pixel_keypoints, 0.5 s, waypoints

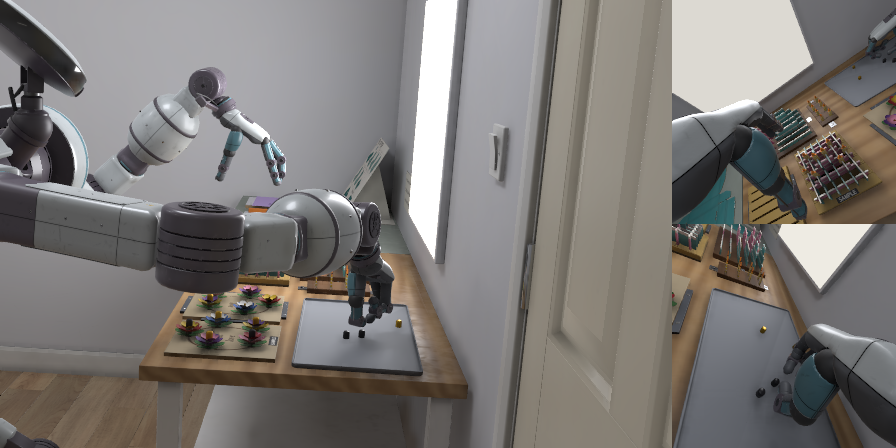R 62 201 1731, -7 98 18, 55 -11 83, 6, tips 24 39 134, 26 77 136, 9 54 92. L -218 -119 2190, -7 98 18, -100 -7 1, 119, tips 21 14 152, 30 -130 154, 6 -130 154. Camera 538, 7 -98 -18

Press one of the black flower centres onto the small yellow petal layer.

R534565501526654501532650501t500500500i500500500m500500500 L415357500
